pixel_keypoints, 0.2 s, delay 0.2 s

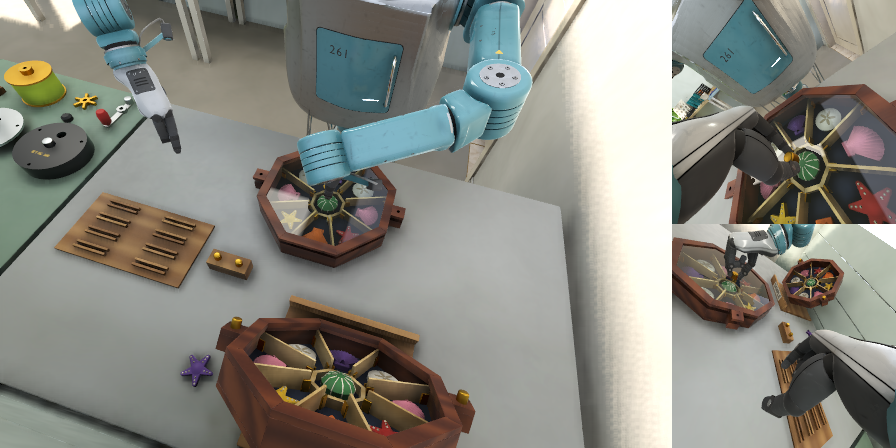R -332 -176 678, -7 54 84, 50 75 -44, 33, tips 15 13 125, 15 80 125, 6 43 74. L -16 -77 711, -7 54 84, -2 84 -54, 6, tips 15 -30 124, 16 -57 125, 7 -45 63. Base. Camera 629, 7 -54 -84

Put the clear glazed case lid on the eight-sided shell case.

R313290500332358498340380502t500500500i500499500m500500500 L495387514492453515492442510t501487497i502513495m500501501
